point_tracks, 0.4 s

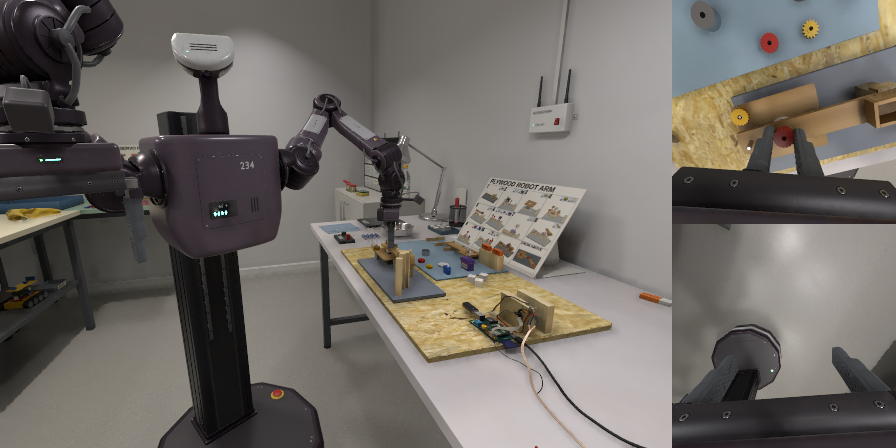R -272 42 339, 3 97 23, -73 18 -66, 110. L 181 63 1082, 3 97 24, -16 24 -96, 23. Base. Camera 410, -3 -97 -23
0: (45.0, 144.0, 0.311)
1: (142.4, 249.0, 0.382)
2: (-18.4, 282.0, 0.297)
10: (390.4, 206.2, 1.054)
11: (389.9, 243.9, 1.062)
12: (389.9, 240.1, 1.103)
base: (0.000, 0.000, 0.000)

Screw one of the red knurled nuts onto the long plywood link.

0: (45.0, 143.9, 0.311)
1: (142.4, 248.9, 0.382)
2: (-18.5, 281.9, 0.297)
10: (390.6, 206.4, 1.054)
11: (387.8, 242.7, 1.077)
12: (392.5, 241.6, 1.087)
